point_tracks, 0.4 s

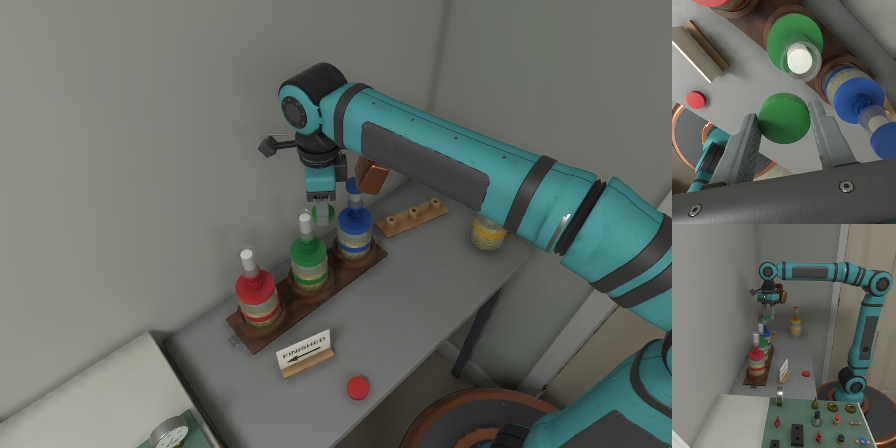R -25 -26 760, 2 68 73, -6 -73 68, 42. Camera 1595, -2 -68 -73
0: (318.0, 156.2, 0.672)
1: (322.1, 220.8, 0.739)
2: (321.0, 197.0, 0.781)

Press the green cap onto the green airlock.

0: (296.4, 149.8, 0.688)
1: (302.0, 211.7, 0.758)
2: (301.9, 192.4, 0.794)
